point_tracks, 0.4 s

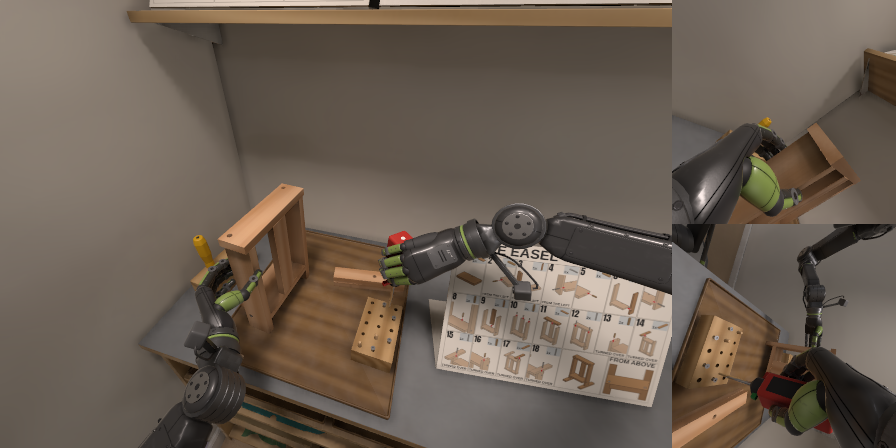R 131 89 555, -32 16 93, -85 39 -36, 36, tips 15 22 124, 20 73 125, 4 72 125, -13 71 122, -28 69 109. L -190 92 550, 40 -57 72, 92 26 -31, 53, tips 15 -12 124, 21 -80 125, 4 -81 125, -12 -81 122, -27 -76 109. Base. Head -13 38. Camera 636, 0 -79 -61
0: (438.6, 265.7, 0.442)
1: (409.1, 260.5, 0.564)
2: (388.3, 272.7, 0.545)
3: (0.015, 0.022, 0.124)
4: (0.020, 0.073, 0.125)
5: (0.004, 0.072, 0.125)
6: (-0.013, 0.071, 0.122)
7: (-0.028, 0.069, 0.109)
10: (195.8, 316.8, 0.464)
11: (256.4, 274.2, 0.539)
12: (227.1, 263.0, 0.561)
13: (0.015, -0.012, 0.124)
14: (0.021, -0.080, 0.125)
15: (0.004, -0.081, 0.125)
16: (-0.012, -0.081, 0.122)
17: (-0.027, -0.076, 0.109)
base: (0.000, 0.000, 0.000)
head: (-0.222, 0.659)

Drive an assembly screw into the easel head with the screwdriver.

0: (436.6, 264.8, 0.448)
1: (405.2, 261.4, 0.568)
2: (390.1, 270.3, 0.553)
3: (0.017, 0.061, 0.108)
4: (0.020, 0.048, 0.118)
5: (0.004, 0.060, 0.121)
6: (-0.012, 0.066, 0.121)
7: (-0.028, 0.067, 0.109)
10: (196.3, 316.9, 0.465)
11: (253.6, 273.2, 0.542)
12: (230.3, 264.3, 0.560)
13: (0.019, -0.065, 0.104)
14: (0.020, -0.049, 0.117)
15: (0.004, -0.063, 0.121)
16: (-0.013, -0.073, 0.121)
